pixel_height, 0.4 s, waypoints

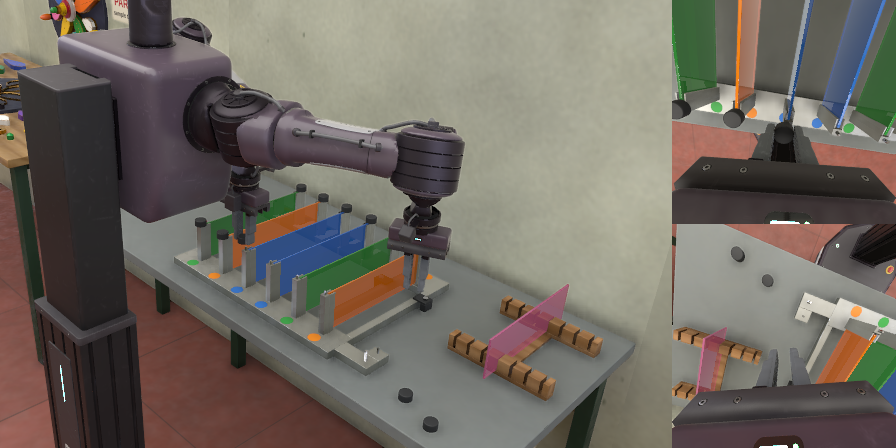R 192 710 1221, 0 100 0, -95 0 32, 16. L -163 745 1453, 0 100 0, 78 0 -63, 26. Base. Camera 891, 2 44 90, 100 -6 0

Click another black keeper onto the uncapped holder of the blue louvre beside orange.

R413282181 L245237142500500500474 B500500500
